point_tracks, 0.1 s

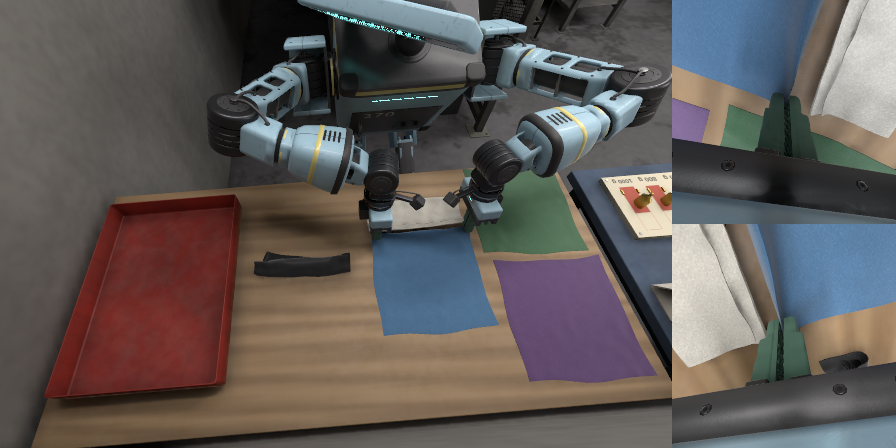R 103 24 807, 5 62 78, 4 78 -62, 3. L 334 5 806, 5 62 78, -11 -78 62, 3. Base. Camera 1597, -4 -51 -86
0: (378.1, 200.6, 0.713)
1: (374.9, 229.0, 0.814)
2: (376.0, 236.2, 0.800)
10: (481.7, 192.0, 0.712)
11: (465.1, 221.5, 0.813)
12: (468.5, 228.6, 0.799)
base: (0.000, 0.000, 0.000)

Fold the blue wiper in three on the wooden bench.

0: (377.8, 199.1, 0.715)
1: (374.6, 227.2, 0.817)
2: (375.7, 234.9, 0.802)
10: (481.1, 190.5, 0.715)
11: (464.5, 219.8, 0.816)
12: (468.0, 227.3, 0.801)
